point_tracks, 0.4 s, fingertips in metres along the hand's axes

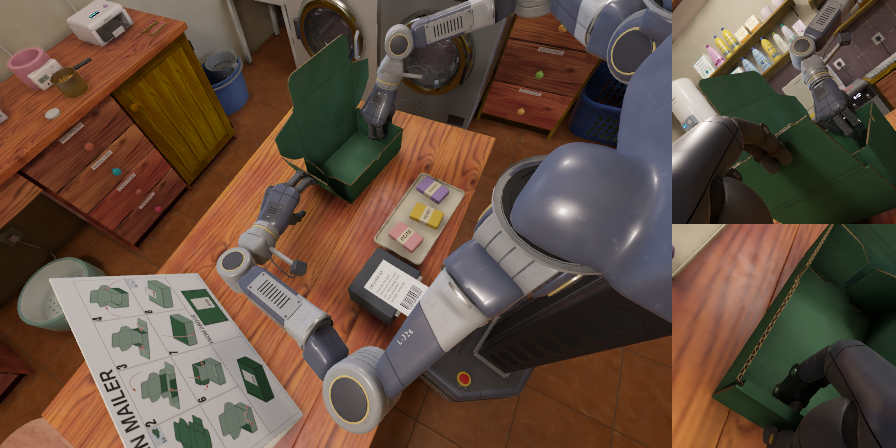R 139 -265 924, 23 33 92, -60 79 -13, 7, tips 16 36 124, 23 57 125, 6 59 123, -10 43 55, -22 41 51. L -73 -61 749, 34 -23 91, -22 92 32, 64, tips 15 -7 124, 24 -86 125, 7 -86 125, -10 -41 66, -22 -39 60. Base. Camera 1550, -10 -49 -87
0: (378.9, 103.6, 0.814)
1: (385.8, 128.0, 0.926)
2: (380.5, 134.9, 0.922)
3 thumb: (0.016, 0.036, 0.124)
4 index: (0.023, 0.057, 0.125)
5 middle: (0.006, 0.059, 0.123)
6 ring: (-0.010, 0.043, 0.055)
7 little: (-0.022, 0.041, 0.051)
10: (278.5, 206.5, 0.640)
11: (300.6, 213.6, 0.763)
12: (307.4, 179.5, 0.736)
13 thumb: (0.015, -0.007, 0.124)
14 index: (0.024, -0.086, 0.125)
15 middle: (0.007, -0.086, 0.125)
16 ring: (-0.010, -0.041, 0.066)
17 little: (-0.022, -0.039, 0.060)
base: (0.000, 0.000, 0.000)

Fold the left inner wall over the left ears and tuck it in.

0: (378.9, 104.5, 0.817)
1: (385.3, 129.4, 0.928)
2: (381.2, 134.8, 0.925)
3 thumb: (0.018, 0.048, 0.120)
4 index: (0.022, 0.048, 0.122)
5 middle: (0.006, 0.060, 0.123)
6 ring: (-0.010, 0.043, 0.056)
10: (287.8, 179.9, 0.653)
11: (311.7, 193.0, 0.773)
12: (323.2, 160.1, 0.743)
14 index: (0.024, -0.087, 0.125)
15 middle: (0.006, -0.087, 0.125)
17 little: (-0.021, -0.039, 0.060)
